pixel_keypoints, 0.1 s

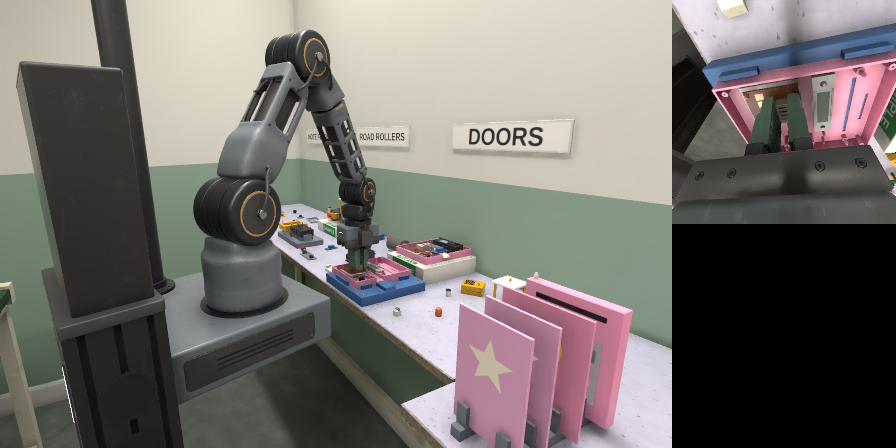R 58 100 992, 2 97 24, 89 -13 44, 12. Base. Camera 385, -2 -97 -23

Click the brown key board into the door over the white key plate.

R521493502517560504525558500 B500500500
